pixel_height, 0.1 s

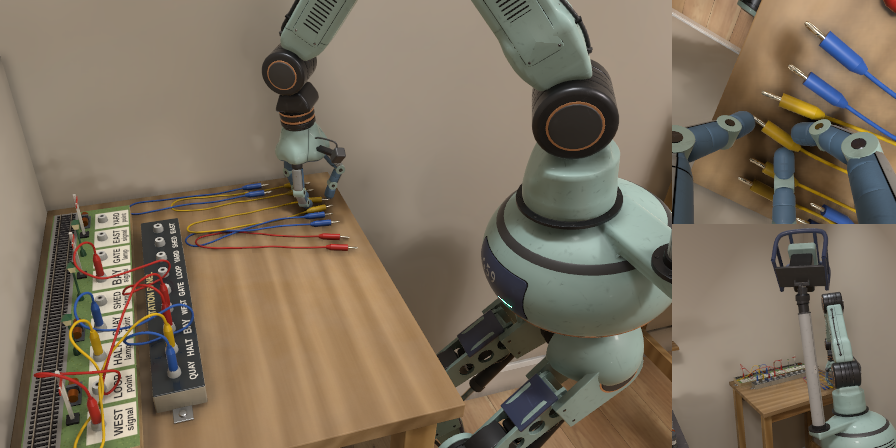R -46 597 994, 11 99 3, -95 11 -27, 28, tips 0 -35 145, 13 8 145, -13 8 145. Base. Camera 612, 0 55 83, 100 0 0

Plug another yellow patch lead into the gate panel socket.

R310197012505500480502t500500500i502500501m499500501 B500500500
